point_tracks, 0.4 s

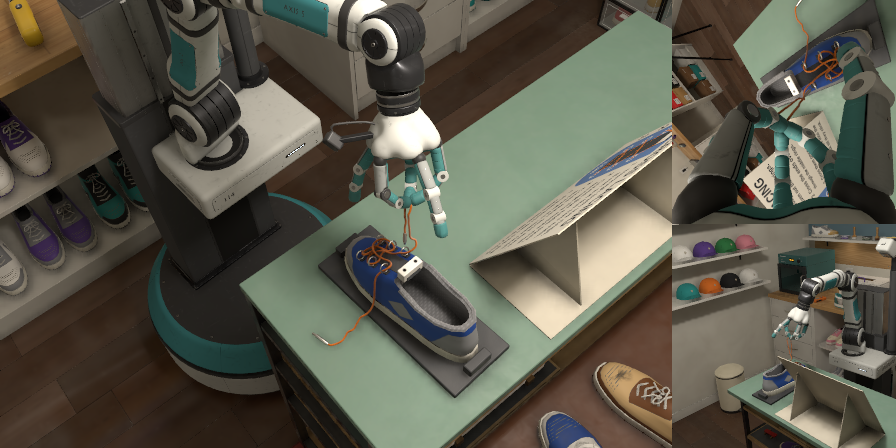R 109 -31 1072, 14 86 49, 75 -41 51, 0, tips 0 -6 135, 89 -29 145, 4 4 136, -7 4 134, -89 -29 145. Base. Camera 1114, -8 -58 -81
0: (400.4, 127.1, 1.014)
1: (403.7, 205.0, 1.067)
2: (413.1, 199.6, 1.078)
3: (0.000, -0.006, 0.135)
4: (0.089, -0.029, 0.145)
5: (0.004, 0.004, 0.136)
6: (-0.007, 0.004, 0.134)
7: (-0.089, -0.029, 0.145)
base: (0.000, 0.000, 0.000)

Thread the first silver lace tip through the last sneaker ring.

0: (400.2, 130.0, 1.019)
1: (403.5, 207.3, 1.072)
2: (412.9, 202.0, 1.082)
3: (0.000, 0.005, 0.125)
5: (-0.004, -0.005, 0.128)
6: (0.001, -0.001, 0.127)
